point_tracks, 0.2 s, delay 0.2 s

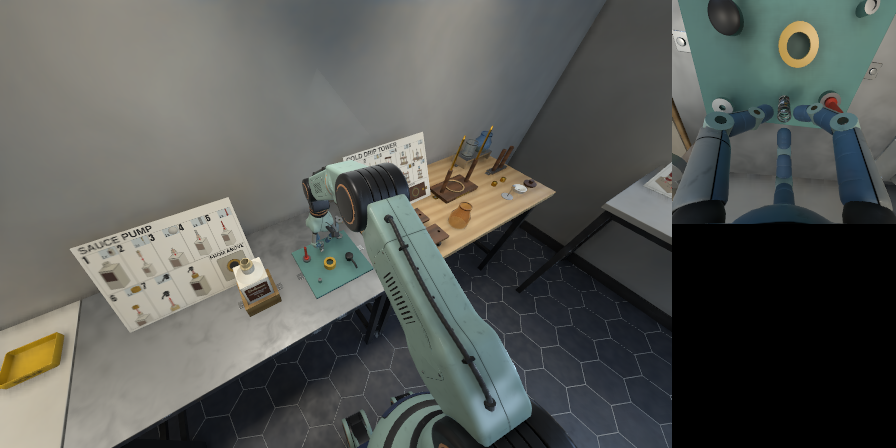R -56 62 924, 0 68 73, -99 10 -9, 26, tips 0 -22 146, 18 11 145, -18 10 146. Base. Camera 794, 0 -67 -74
0: (318.3, 217.2, 0.836)
1: (326.2, 238.6, 0.926)
2: (313.9, 240.0, 0.922)
3: (0.000, -0.022, 0.146)
4: (0.018, 0.011, 0.145)
5: (-0.018, 0.010, 0.146)
base: (0.000, 0.000, 0.000)

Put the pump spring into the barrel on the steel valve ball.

0: (318.5, 219.2, 0.842)
1: (326.2, 240.3, 0.932)
2: (314.1, 241.7, 0.928)
3: (0.000, -0.022, 0.147)
4: (0.019, 0.011, 0.147)
5: (-0.019, 0.011, 0.147)
